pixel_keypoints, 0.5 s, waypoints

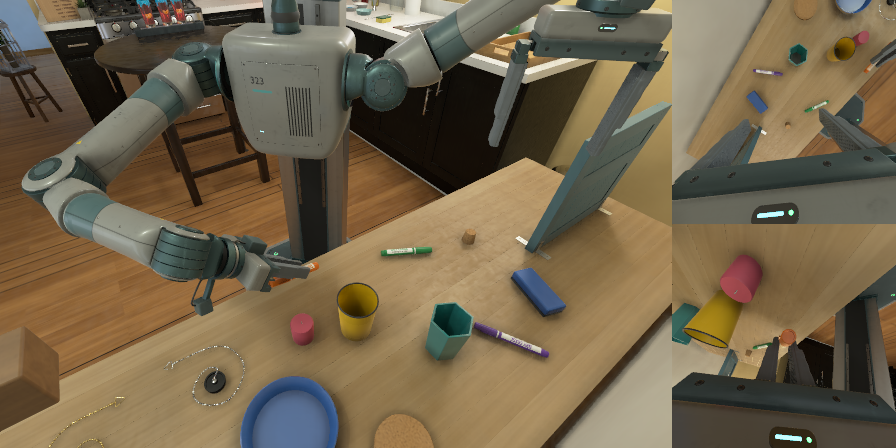R -78 96 692, 59 20 78, -68 -39 62, 17. L 311 -124 487, 0 74 67, -98 -14 15, 128. Camera 622, 0 -74 -67

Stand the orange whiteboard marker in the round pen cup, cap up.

R462501361489552397479550375 L747244500654367500760382500
